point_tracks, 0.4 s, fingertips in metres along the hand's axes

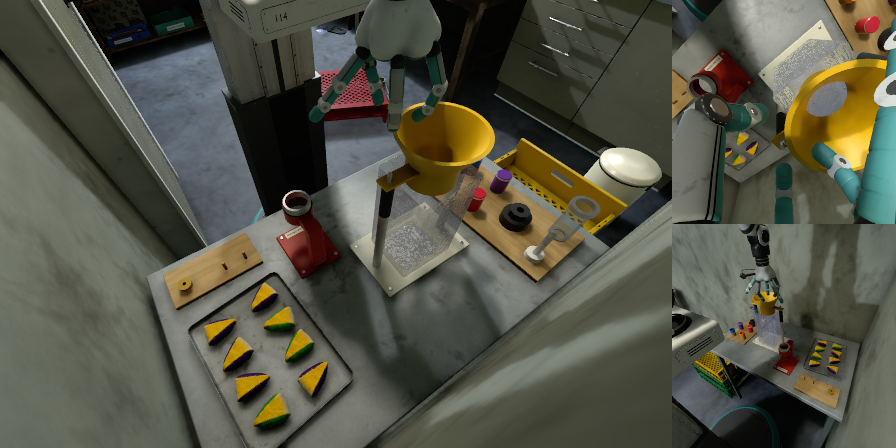R 86 -175 485, 8 62 78, 51 65 -57, 58, tips 0 -37 146, 113 -36 129, 22 30 147, -22 30 146, -113 -36 129. Camera 673, -3 -58 -81
0: (397.7, 18.5, 0.391)
1: (377.2, 96.0, 0.507)
2: (408.6, 119.1, 0.463)
3 thumb: (0.000, -0.037, 0.146)
4 index: (0.113, -0.036, 0.129)
5 middle: (0.022, 0.030, 0.147)
6 ring: (-0.022, 0.030, 0.146)
7 little: (-0.113, -0.036, 0.129)

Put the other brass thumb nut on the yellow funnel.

0: (324.0, 56.7, 0.404)
1: (323.9, 122.1, 0.522)
2: (341.3, 150.2, 0.475)
6 ring: (-0.021, 0.030, 0.146)
7 little: (-0.112, -0.036, 0.130)
